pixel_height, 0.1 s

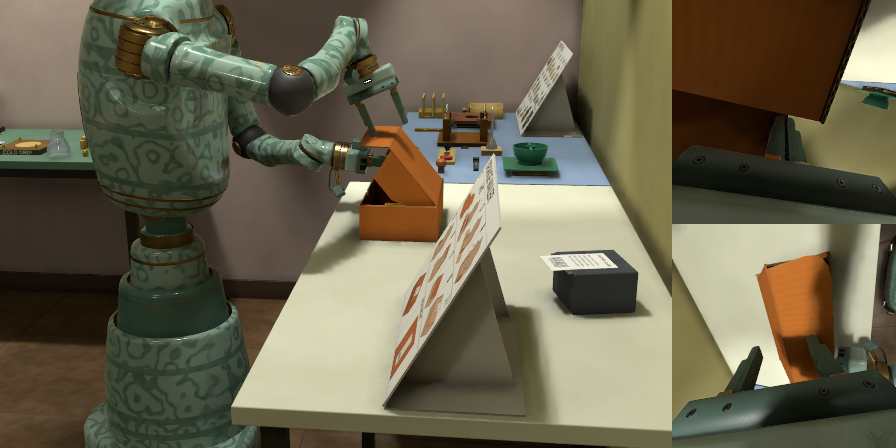R 106 380 1965, 39 92 -6, -91 39 13, 63. L 138 497 2089, 98 11 -13, 13 2 99, 2. Base. Camera 610, -1 29 96, 100 2 0

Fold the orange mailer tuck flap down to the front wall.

R392139197501501501511 L398162114500499502498 B500500500
